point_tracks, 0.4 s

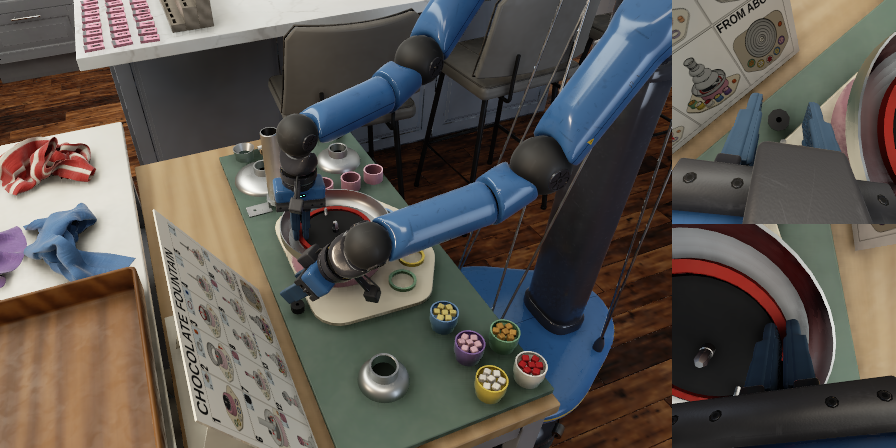R -72 15 1120, -1 78 63, -98 11 -16, 8. L -74 117 1030, -56 37 74, 49 -58 65, 41. Base. Camera 835, -3 -76 -64
0: (297.9, 181.9, 1.044)
1: (306.3, 229.7, 1.122)
2: (292.8, 231.2, 1.117)
10: (330.7, 265.3, 0.940)
11: (304.0, 275.1, 1.050)
12: (286.5, 296.3, 1.010)
base: (0.000, 0.000, 0.000)

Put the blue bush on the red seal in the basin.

0: (297.5, 180.4, 1.041)
1: (308.6, 228.2, 1.120)
2: (289.9, 230.2, 1.114)
